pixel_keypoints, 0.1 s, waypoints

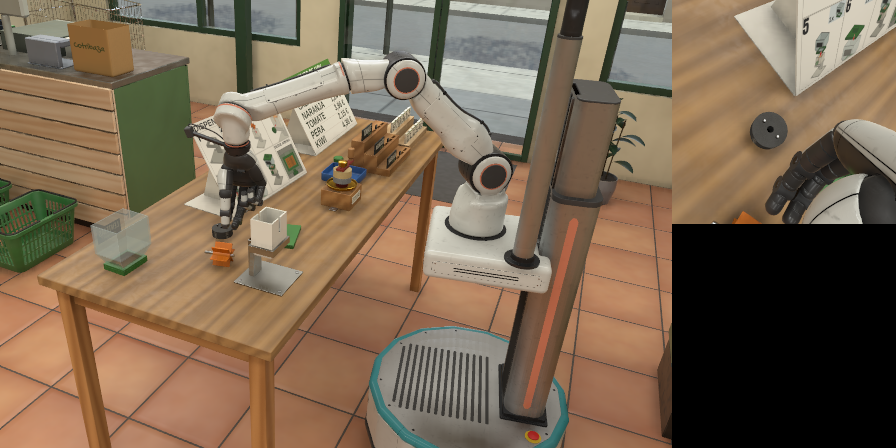R -280 -7 1574, -14 99 -3, 13 5 99, 20, tips 22 46 176, 34 87 178, 9 87 178, -14 57 94, -31 56 84. Base. Camera 851, 4 -88 -47

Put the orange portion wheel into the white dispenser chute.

R395442500386509497392510502t500500500i500500500m500500500r500500501l500500500 B500500500
